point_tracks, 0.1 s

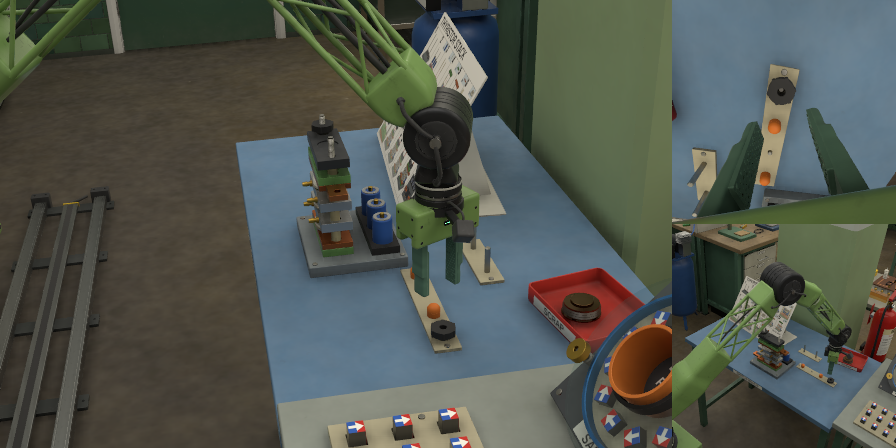R 144 88 1344, 4 89 46, -83 29 -47, 46. Base. Camera 793, -5 -89 -46
0: (437.0, 209.9, 1.288)
1: (454.1, 277.8, 1.359)
2: (418.2, 292.5, 1.328)
base: (0.000, 0.000, 0.000)

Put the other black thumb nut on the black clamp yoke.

0: (442.6, 227.3, 1.287)
1: (458.2, 293.6, 1.360)
2: (424.9, 310.3, 1.325)
